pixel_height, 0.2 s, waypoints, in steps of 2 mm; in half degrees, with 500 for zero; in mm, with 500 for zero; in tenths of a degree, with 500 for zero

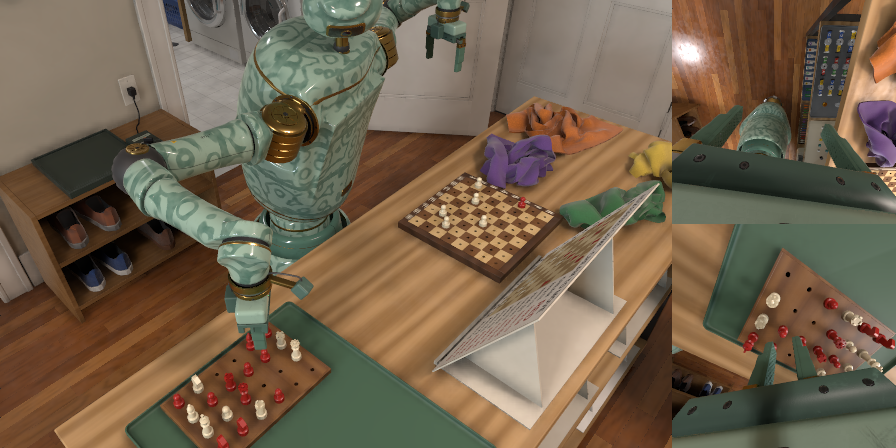R -152 765 623, 0 100 0, 4 0 -100, 24. L 294 683 1559, 0 100 0, 56 -1 -83, 110. Base. Camera 1630, -2 64 77, 100 3 0

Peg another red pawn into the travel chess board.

R262343419500500500500 L443060473
